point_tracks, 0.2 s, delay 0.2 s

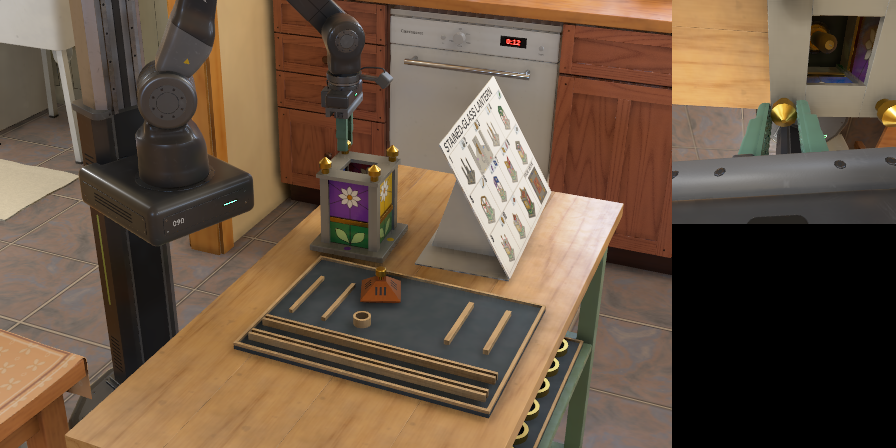R 19 -169 2002, 2 89 46, -29 44 -85, 24. Base. Camera 958, -1 -89 -46
0: (343.2, 85.7, 1.947)
1: (347.0, 137.2, 2.020)
2: (341.0, 145.1, 1.983)
base: (0.000, 0.000, 0.000)

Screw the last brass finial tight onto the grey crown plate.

0: (343.2, 85.7, 1.948)
1: (348.5, 140.5, 2.005)
2: (339.4, 141.9, 1.999)
